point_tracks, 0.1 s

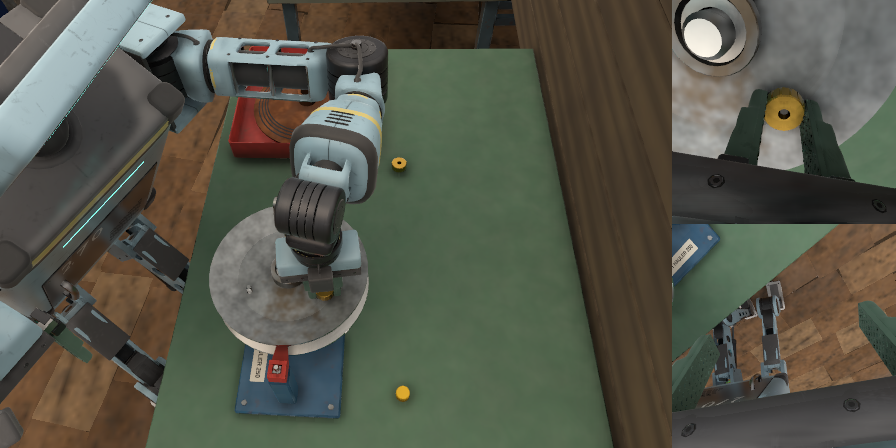R -298 178 534, 6 55 83, -49 74 -45, 110. L -18 97 816, 6 54 84, 99 -11 0, 27. Base. Camera 882, -6 -55 -84
0: (-43.2, 362.6, 0.434)
1: (80.8, 347.0, 0.564)
2: (-16.9, 464.6, 0.505)
10: (316.3, 247.0, 0.716)
11: (338.7, 285.5, 0.816)
12: (307.9, 288.9, 0.816)
base: (0.000, 0.000, 0.000)

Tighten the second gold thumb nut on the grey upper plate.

0: (-43.7, 362.9, 0.434)
1: (80.5, 347.2, 0.564)
2: (-17.3, 464.9, 0.505)
10: (315.4, 247.5, 0.715)
11: (341.2, 285.4, 0.816)
12: (303.8, 289.9, 0.816)
